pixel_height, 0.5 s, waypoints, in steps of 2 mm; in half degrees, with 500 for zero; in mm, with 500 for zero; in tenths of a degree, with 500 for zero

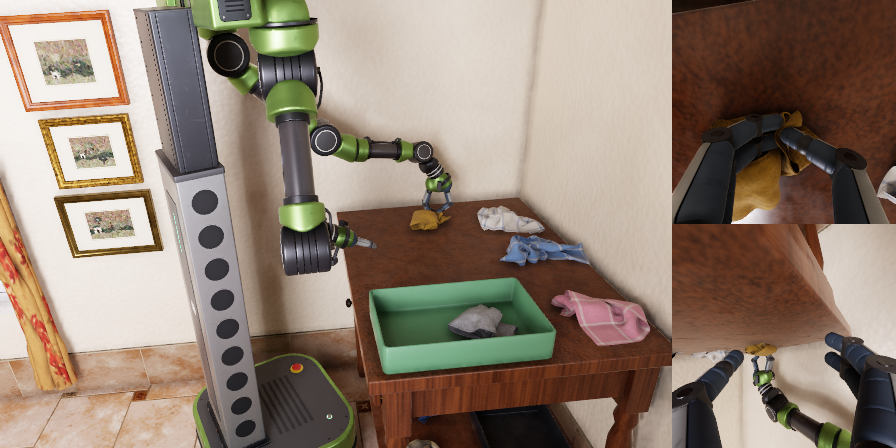R 25 718 1352, 41 56 72, -87 0 49, 89, tips 0 -54 145, 12 52 147, -12 53 146. L 316 766 1635, -3 100 0, 99 3 -12, 0, tips 0 5 137, 12 -9 141, -12 -9 141. Base. Camera 1542, -2 43 90, 100 5 0

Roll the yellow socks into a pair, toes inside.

R356241412500500500499t500500501i500500500m500500501 L433213387500500500500t500493500i500509499m500509498 B500500500
